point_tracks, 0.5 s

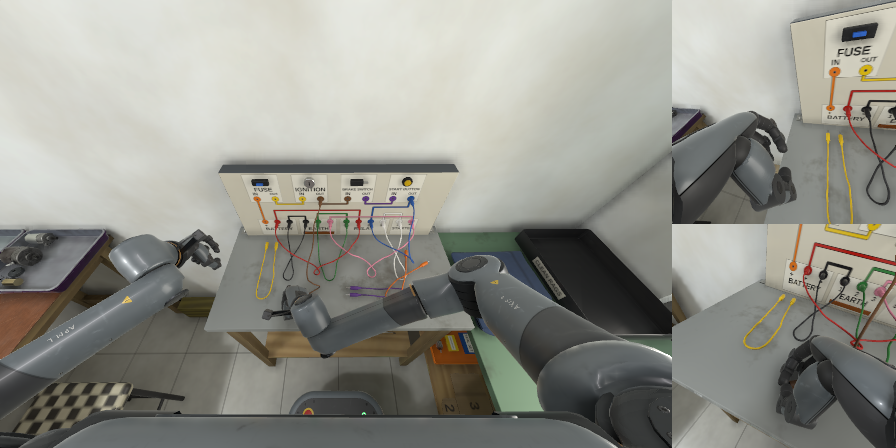R -156 266 692, -39 71 58, -6 -65 76, 0, tips 16 39 107, 24 51 109, 6 44 67, -13 41 60. L -329 94 626, 36 51 78, 57 54 -62, 10, tips 17 -28 108, 26 -65 109, 6 -44 75, -13 -40 67. Base. Head 0 49. Camera 699, 0 -66 -75
0: (295.9, 288.1, 0.622)
1: (284.1, 312.4, 0.684)
2: (284.8, 306.3, 0.699)
3: (0.016, 0.039, 0.107)
4: (0.024, 0.051, 0.109)
5: (0.006, 0.044, 0.067)
6: (-0.013, 0.041, 0.060)
10: (178.1, 236.6, 0.532)
11: (218.4, 260.0, 0.616)
12: (215.7, 253.2, 0.635)
13: (0.017, -0.028, 0.108)
14: (0.026, -0.065, 0.109)
15: (0.006, -0.044, 0.075)
16: (-0.013, -0.040, 0.067)
base: (0.000, 0.000, 0.000)
head: (0.002, 0.850)

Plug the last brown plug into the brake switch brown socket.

0: (293.6, 289.6, 0.619)
1: (281.6, 312.8, 0.683)
2: (282.8, 306.7, 0.698)
3: (0.017, 0.042, 0.106)
4: (0.024, 0.048, 0.107)
5: (0.006, 0.044, 0.068)
10: (178.1, 236.6, 0.532)
11: (218.4, 260.0, 0.616)
12: (215.8, 253.2, 0.635)
13: (0.017, -0.027, 0.108)
14: (0.025, -0.065, 0.109)
15: (0.006, -0.044, 0.074)
16: (-0.013, -0.041, 0.067)
head: (0.004, 0.851)
